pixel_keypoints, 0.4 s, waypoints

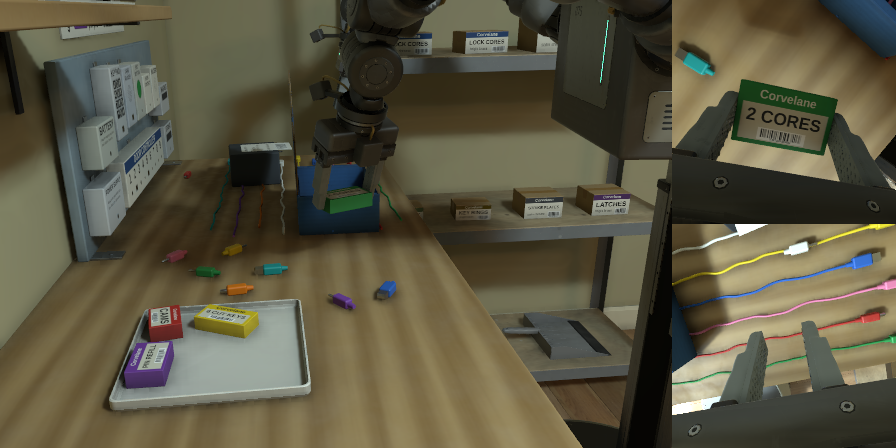R 7 -275 1391, -24 92 30, -7 -32 94, 31. L 12 -43 906, -16 79 59, 87 -17 47, 73. Base. Camera 371, -2 -94 -33

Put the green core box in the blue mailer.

R515240500 L517322649535413628486419657
